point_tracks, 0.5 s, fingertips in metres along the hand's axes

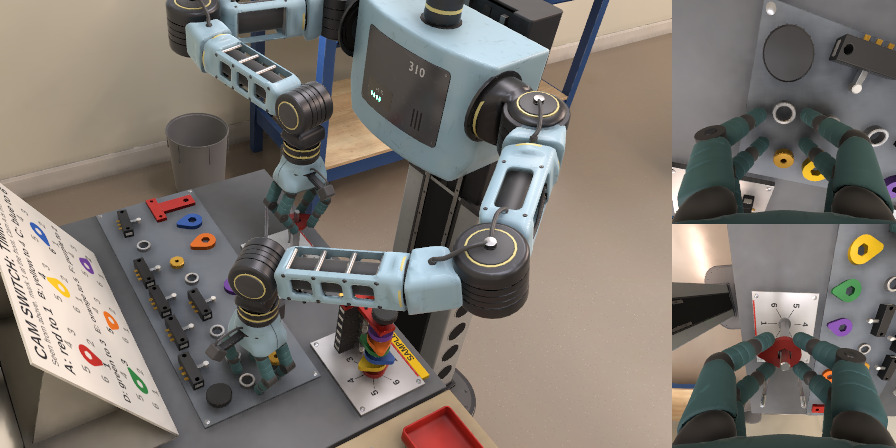R -68 -11 1165, -9 75 65, -83 31 -47, 18, tips 19 -17 130, 19 17 130, -19 18 130, -19 -18 130. L -123 228 1047, -9 75 65, -73 -49 47, 34, tips 19 24 131, 19 -26 131, -19 -25 131, -19 25 131. Camera 887, 9 -75 -65
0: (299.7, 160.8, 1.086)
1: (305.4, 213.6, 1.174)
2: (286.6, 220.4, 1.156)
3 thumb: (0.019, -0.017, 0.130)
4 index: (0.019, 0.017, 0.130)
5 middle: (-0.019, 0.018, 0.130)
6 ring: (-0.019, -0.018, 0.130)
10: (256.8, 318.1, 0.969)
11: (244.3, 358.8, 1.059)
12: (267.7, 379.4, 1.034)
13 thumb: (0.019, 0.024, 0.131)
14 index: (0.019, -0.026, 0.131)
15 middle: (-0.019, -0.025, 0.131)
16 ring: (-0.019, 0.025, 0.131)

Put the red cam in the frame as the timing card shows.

0: (298.5, 172.6, 1.100)
1: (300.7, 225.1, 1.184)
2: (289.4, 229.3, 1.174)
3 thumb: (0.019, -0.015, 0.130)
4 index: (0.019, 0.013, 0.129)
5 middle: (-0.019, 0.013, 0.129)
6 ring: (-0.019, -0.013, 0.129)
10: (257.0, 320.0, 0.971)
11: (244.9, 360.6, 1.061)
12: (267.1, 380.2, 1.037)
14 index: (0.019, -0.023, 0.131)
15 middle: (-0.019, -0.024, 0.131)
16 ring: (-0.019, 0.024, 0.132)
